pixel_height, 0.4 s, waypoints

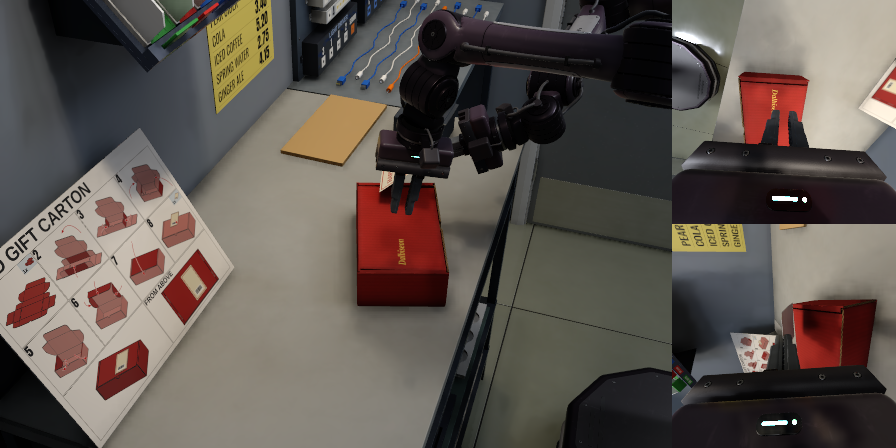R 166 730 1186, -91 41 11, 41 91 -5, 0. L 101 702 990, -14 99 1, -99 -14 2, 12. Base. Camera 891, 0 60 80, 100 1 0

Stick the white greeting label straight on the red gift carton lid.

R410184161500489500501 L401204189 B500500500
